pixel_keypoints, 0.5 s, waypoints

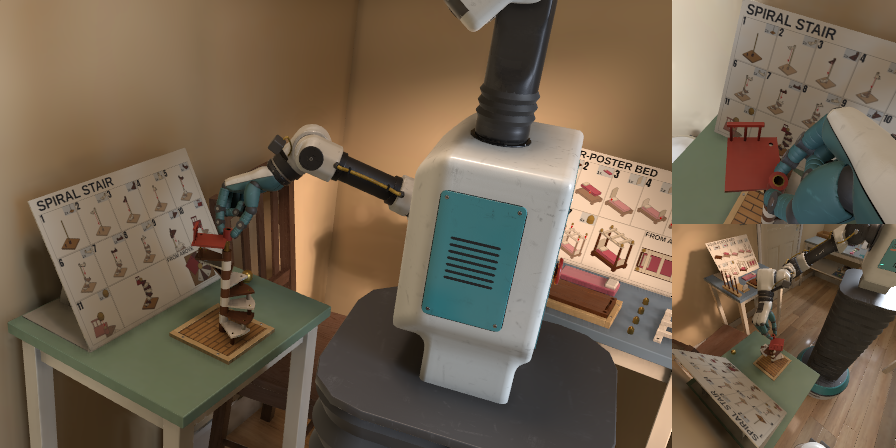R -201 10 1449, -30 95 -3, -89 -27 36, 4, tips 16 34 124, 16 61 126, 7 44 67, -10 42 59, -22 41 54. Base. Camera 872, 10 -90 -42

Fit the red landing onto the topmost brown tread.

R411427504396519505389515504t500507498i501493498m500500500r500499500l500500500 B500500500
